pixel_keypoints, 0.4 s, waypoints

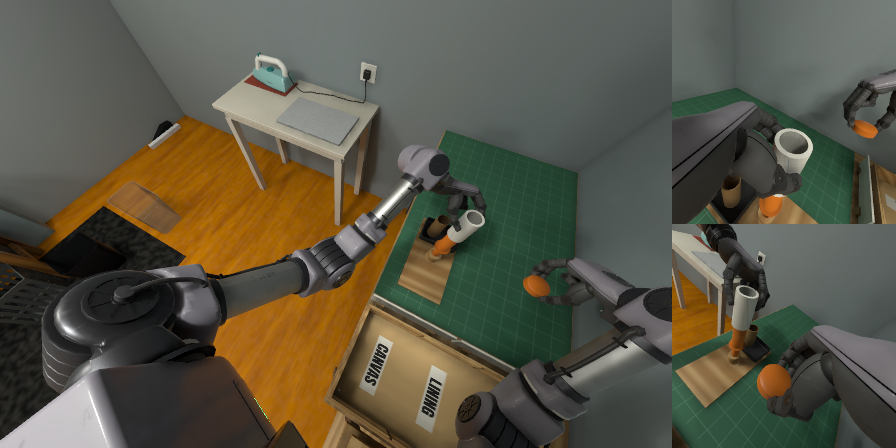R 464 137 504, -17 43 89, 19 -87 46, 35, tips 15 18 125, 23 71 125, 5 64 126, -12 43 56, -28 40 51. L 351 -4 597, 28 92 28, -93 34 -16, 44, tips 15 -16 124, 23 -75 126, 5 -75 125, -12 -42 59, -27 -39 54. Base. Camera 798, 0 -47 -88

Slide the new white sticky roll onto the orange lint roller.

R769569500705602507702576493t502525494i499487497m500488495r500499500l500500500 L623433509621502511636493507t499494499i500503500m500503500r500501501l500500500 B500500500
